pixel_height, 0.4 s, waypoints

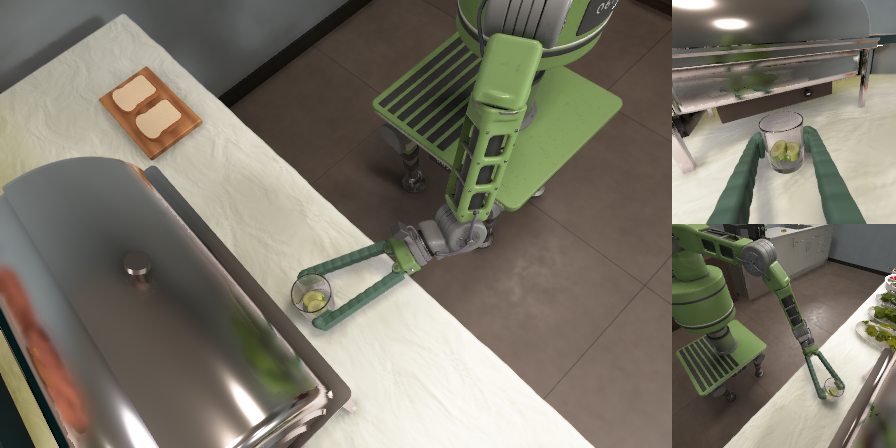R -163 881 275, -91 27 -32, -34 0 94, 77. Camera 927, -12 89 44, 99 14 0

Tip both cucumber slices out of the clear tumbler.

R314298048500499500487
